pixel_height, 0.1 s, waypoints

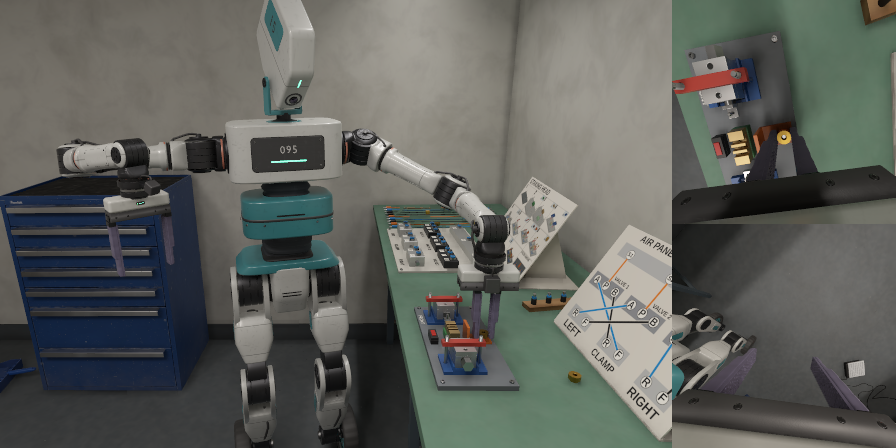R -448 394 996, 0 100 0, -78 0 -63, 100. L 342 569 970, 1 100 1, 100 -1 -6, 24. Base. Camera 602, 0 29 96, 100 2 0

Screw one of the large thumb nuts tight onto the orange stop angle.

R145263209500500500501 L482331034500606500490 B500500500
